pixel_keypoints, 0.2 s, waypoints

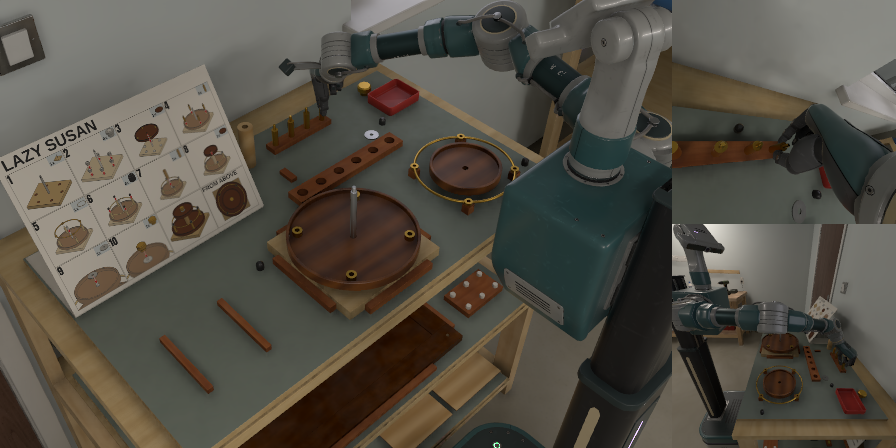R -32 -263 1692, 1 71 70, -22 -69 69, 3, tips 15 33 124, 16 58 125, 6 44 74, -10 40 66, -22 39 59. Base. Camera 1066, 0 -71 -70

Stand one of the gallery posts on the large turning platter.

R484252498486325500484319497t502513496i502488495m500500497r500500498l501501498
